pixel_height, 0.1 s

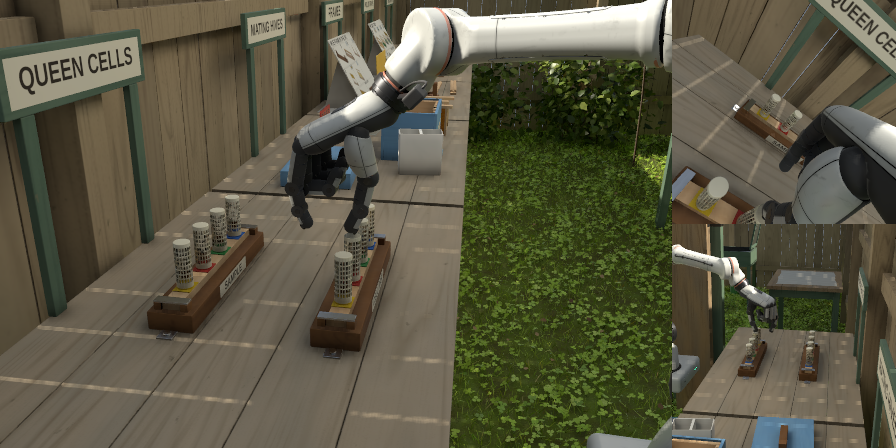R -11 329 885, -4 100 1, -98 -4 20, 26, tips 21 33 177, 21 101 179, 9 60 103, -14 57 93, -30 57 82. Camera 471, 0 36 93, 100 0 0

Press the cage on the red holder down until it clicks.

R328221135500500501501t500500500i500499500m500502502r500500500l500500501
